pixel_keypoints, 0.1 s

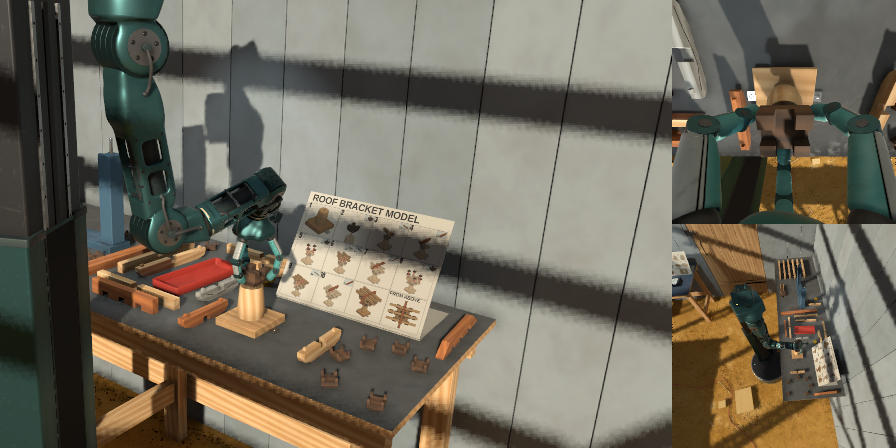R -199 117 1532, -7 95 29, 48 29 -83, 62, tips 0 -39 153, 36 21 152, -32 19 152. Base. Camera 696, 7 -96 -29

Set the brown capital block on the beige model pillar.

R418501500411566497422581504t500508498i492491498m505499499 B500500500
